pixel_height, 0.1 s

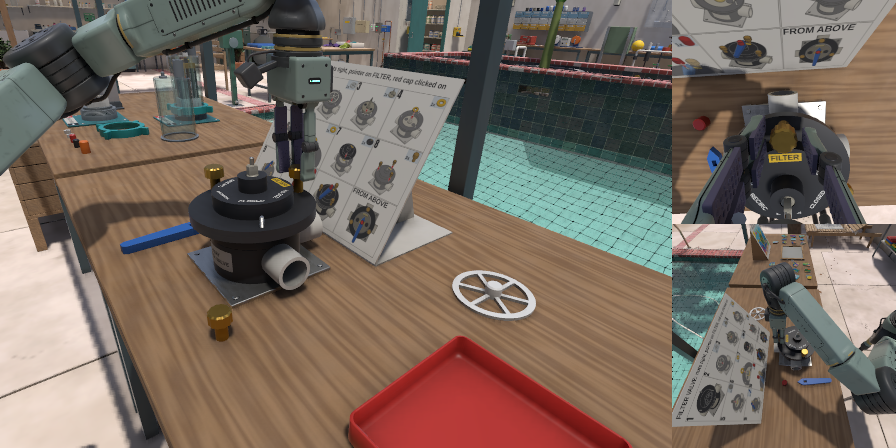R -49 185 564, 0 100 0, 57 0 -82, 37. Camera 331, 1 45 89, 100 -3 0

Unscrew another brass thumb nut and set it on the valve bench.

R298162145500533500483
